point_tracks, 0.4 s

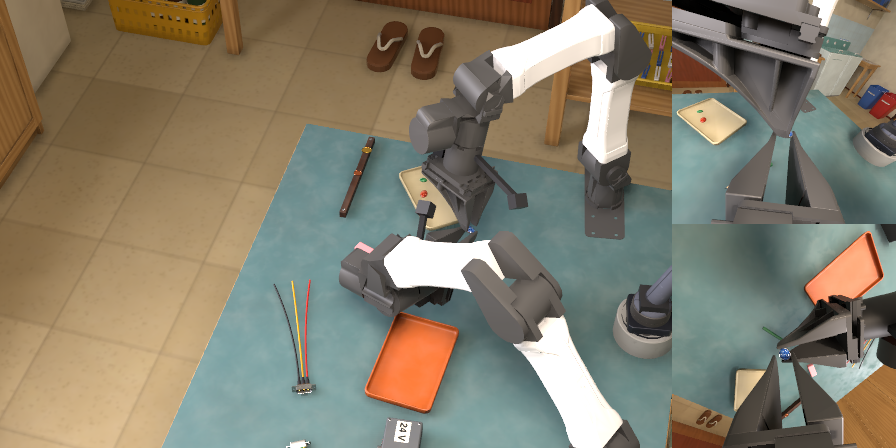R 218 -3 1812, -11 74 66, -74 39 -55, 19. L 213 15 1820, 68 -35 65, 72 49 -49, 19. Camera 1530, -4 -65 -76
0: (483.9, 163.5, 1.733)
1: (477.7, 216.3, 1.823)
2: (461.3, 225.7, 1.802)
10: (420.0, 259.2, 1.742)
11: (475.6, 238.1, 1.810)
12: (457.1, 226.3, 1.829)

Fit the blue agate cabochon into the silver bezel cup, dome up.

0: (483.1, 163.6, 1.735)
1: (477.4, 216.6, 1.825)
2: (461.4, 226.4, 1.803)
10: (420.1, 259.4, 1.742)
11: (475.2, 238.6, 1.812)
12: (457.4, 227.3, 1.830)
